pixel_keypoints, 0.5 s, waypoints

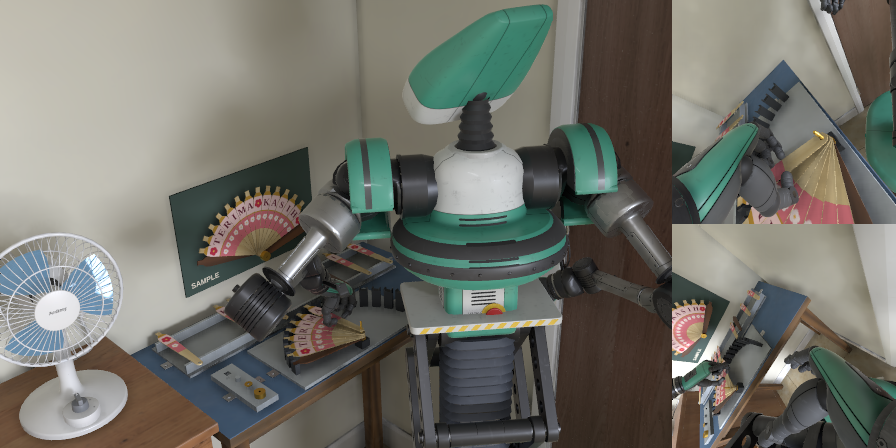R 363 179 1722, -94 35 -6, -2 12 99, 96, tips 15 -12 123, 21 106 124, 4 106 125, -13 107 122, -28 104 102. L 8 236 1808, -2 88 47, -68 33 -65, 10, tips 18 -27 106, 18 -62 108, 7 -44 69, -10 -41 60, -22 -40 55. Base. Camera 1015, -6 -91 -42

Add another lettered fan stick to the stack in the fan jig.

R702587500661613500649614500i500500500r500500500 L503582501497649499507640502t500503500i500497500m500500500r500500500l500500500 B500500500
